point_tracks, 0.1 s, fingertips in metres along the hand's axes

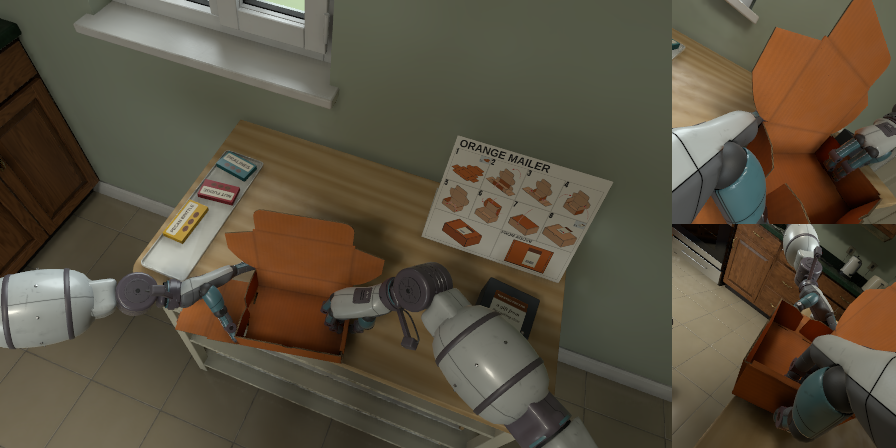R 28 228 1011, -6 57 82, -97 -24 9, 10, tips 21 49 152, 30 78 153, 6 80 152. L -178 190 1018, 79 60 11, -44 69 -58, 119, tips -13 7 146, 27 -160 130, 6 -161 131. Base. Camera 1823, 6 -57 -82
0: (352.7, 303.0, 0.912)
1: (354.1, 327.6, 1.009)
2: (341.2, 324.1, 1.012)
3 thumb: (0.021, 0.049, 0.152)
4 index: (0.030, 0.078, 0.153)
5 middle: (0.006, 0.080, 0.152)
10: (211.1, 276.6, 1.005)
11: (237.9, 333.7, 0.978)
12: (271.4, 284.2, 1.059)
13 thumb: (-0.013, 0.007, 0.146)
14 index: (0.027, -0.160, 0.130)
15 middle: (0.006, -0.161, 0.131)
base: (0.000, 0.000, 0.000)

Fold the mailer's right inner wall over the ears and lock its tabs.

0: (354.6, 294.1, 0.881)
1: (355.3, 320.2, 0.978)
2: (343.2, 316.9, 0.980)
3 thumb: (0.022, 0.052, 0.151)
5 middle: (0.006, 0.079, 0.152)
10: (211.0, 276.6, 1.005)
11: (237.8, 333.8, 0.978)
12: (271.3, 284.2, 1.058)
13 thumb: (-0.012, 0.006, 0.146)
15 middle: (0.006, -0.160, 0.131)
